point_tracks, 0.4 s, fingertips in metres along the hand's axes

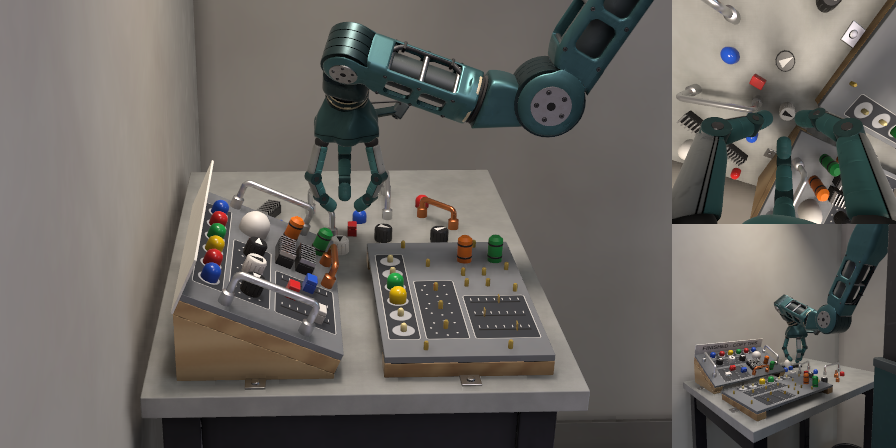R 13 -37 1610, -1 92 40, 2 40 -92, 30, tips 0 -23 152, 20 12 152, -20 12 152. Base. Camera 1546, 1 -92 -40
0: (345.5, 117.4, 1.563)
1: (343.7, 190.7, 1.633)
2: (344.8, 203.8, 1.587)
3 thumb: (0.000, -0.023, 0.152)
4 index: (0.020, 0.012, 0.152)
5 middle: (-0.020, 0.012, 0.152)
base: (0.000, 0.000, 0.000)

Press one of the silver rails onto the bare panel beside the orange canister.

0: (325.0, 103.3, 1.637)
1: (327.6, 174.0, 1.707)
2: (322.2, 185.9, 1.662)
4 index: (0.020, 0.011, 0.152)
5 middle: (-0.021, 0.012, 0.153)
